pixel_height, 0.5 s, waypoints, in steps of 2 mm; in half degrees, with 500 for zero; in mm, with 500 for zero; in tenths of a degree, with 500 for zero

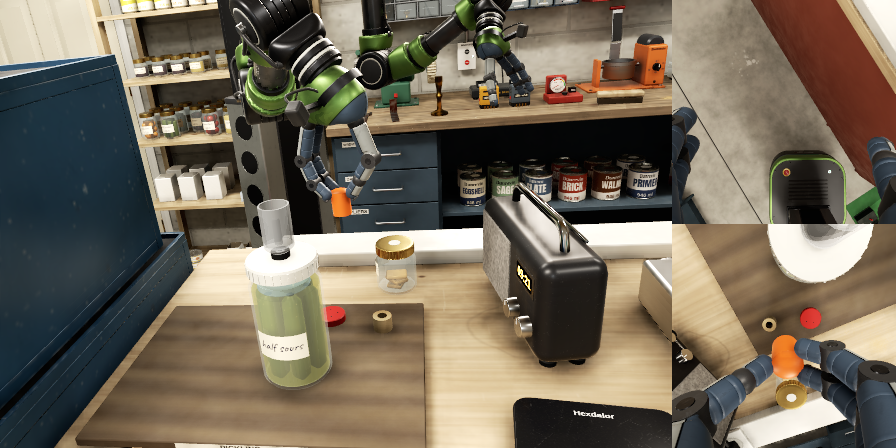R -16 226 660, 0 100 0, -89 0 45, 16, tips 0 -16 145, 12 16 147, -12 17 146. L 374 235 1231, 28 92 -27, -70 0 -72, 126, tips 0 75 145, 12 -74 147, -12 -74 147. Base. Camera 1367, -4 39 92, 100 10 0

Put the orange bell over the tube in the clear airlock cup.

R272159602500510501485t500511496i500491496m500493497 L509092566501500499500 B500500500
